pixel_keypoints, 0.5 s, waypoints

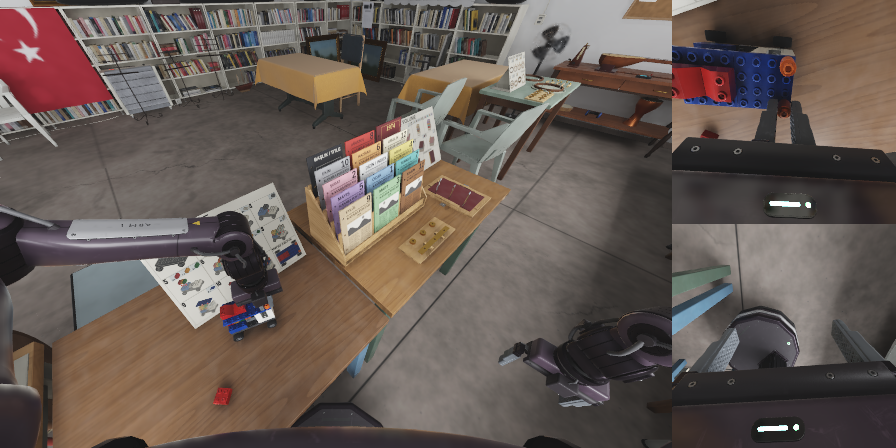R 450 354 512, 0 70 71, 77 45 -44, 110. L -195 223 626, 0 70 72, 93 -27 26, 14. Base. Head 0 46. Camera 718, 0 -70 -72

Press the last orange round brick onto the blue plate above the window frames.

R734710500663699500729763500 L418585500438613503420623496 B500500500 E501501
